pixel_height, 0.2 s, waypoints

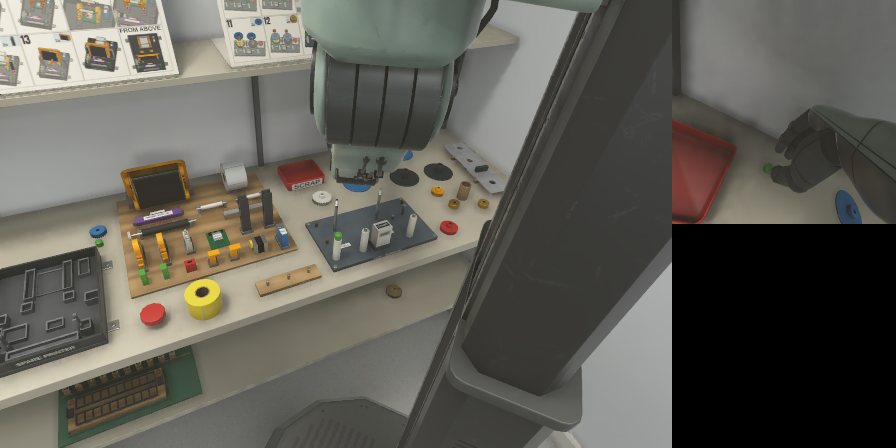R 37 684 1129, 0 100 0, -24 0 97, 22, tips 20 36 149, 30 76 150, 8 77 150, -13 49 79. Base. Camera 747, 4 67 75, 100 -6 0

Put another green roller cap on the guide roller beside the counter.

R334146062500500500501i500500499m500500500r500500499 B500500500
